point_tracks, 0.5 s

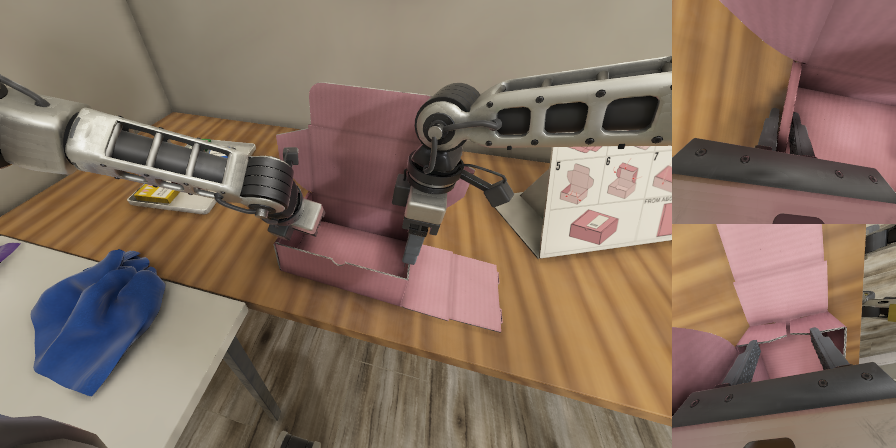R 129 24 466, 0 70 72, -30 68 -67, 70. L -72 3 560, 8 25 96, 94 31 -16, 15. Base. Head 14 45. Camera 431, 0 -71 -71
0: (429.3, 179.7, 0.380)
1: (415.0, 219.4, 0.496)
2: (408.7, 258.3, 0.436)
10: (283.8, 205.9, 0.444)
11: (307.3, 227.4, 0.557)
12: (291.1, 221.9, 0.562)
base: (0.000, 0.000, 0.000)
head: (0.245, 0.786)

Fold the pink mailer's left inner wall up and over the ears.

0: (456.2, 176.2, 0.352)
1: (427.9, 219.7, 0.468)
2: (439.0, 262.8, 0.404)
10: (286.6, 217.9, 0.464)
11: (307.1, 235.8, 0.578)
12: (292.9, 230.8, 0.582)
